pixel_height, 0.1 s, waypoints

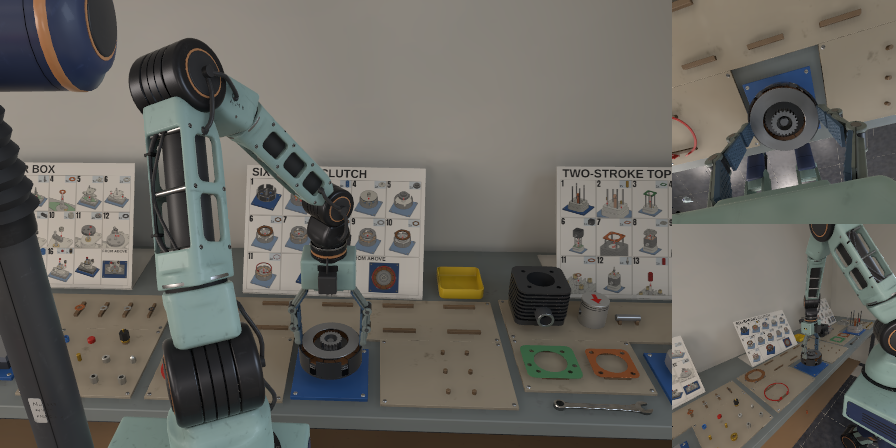R -22 736 946, 0 100 0, 100 0 -6, 107. Base. Camera 824, -1 47 88, 100 2 0

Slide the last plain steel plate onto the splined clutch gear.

R330335086500500500497 B500500500
